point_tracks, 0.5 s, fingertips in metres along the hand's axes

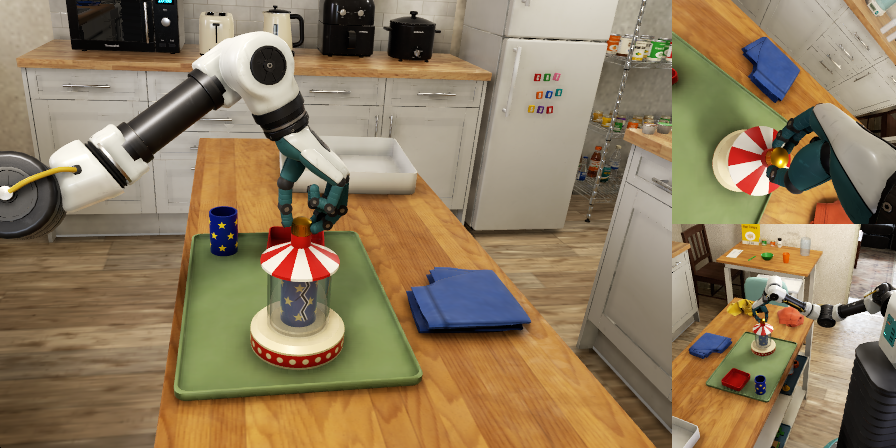R -41 -5 801, -23 90 36, 95 13 28, 22, tips 17 22 125, 24 58 126, 6 60 125, -10 40 65, -21 39 59. Base. Camera 535, 6 -91 -41
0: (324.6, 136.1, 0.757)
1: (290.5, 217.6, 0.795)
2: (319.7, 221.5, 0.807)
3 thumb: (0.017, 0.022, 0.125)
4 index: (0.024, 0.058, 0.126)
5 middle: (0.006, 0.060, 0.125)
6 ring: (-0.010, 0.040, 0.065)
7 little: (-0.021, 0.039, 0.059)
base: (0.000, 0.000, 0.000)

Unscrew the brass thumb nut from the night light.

0: (313.5, 132.6, 0.769)
1: (301.9, 222.0, 0.788)
2: (308.1, 218.0, 0.812)
3 thumb: (0.016, 0.040, 0.121)
4 index: (0.022, 0.049, 0.122)
5 middle: (0.006, 0.054, 0.122)
6 ring: (-0.010, 0.040, 0.060)
7 little: (-0.020, 0.040, 0.055)
